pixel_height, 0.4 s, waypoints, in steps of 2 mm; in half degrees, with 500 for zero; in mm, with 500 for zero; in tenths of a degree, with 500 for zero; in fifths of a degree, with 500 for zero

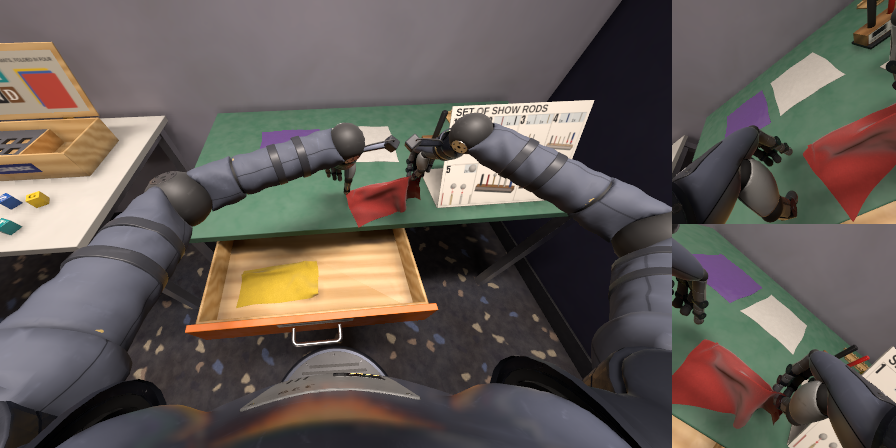R 223 442 491, -3 100 0, -13 0 99, 0, tips 16 40 123, 24 54 126, 4 55 125, -12 48 122, -27 51 109. L 28 461 478, 4 100 -4, 15 -5 -99, 49, tips 11 -14 121, 27 -78 129, 3 -77 126, -12 -78 123, -29 -80 111. Base. Head -3 54. Camera 1380, 0 81 58, 100 0 0

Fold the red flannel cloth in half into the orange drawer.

R413174469t502526487i496484492m500492496r500500500l500501500 L347183449493499499509t503503503i496493499m501494500r500495498l502495498 B500500500
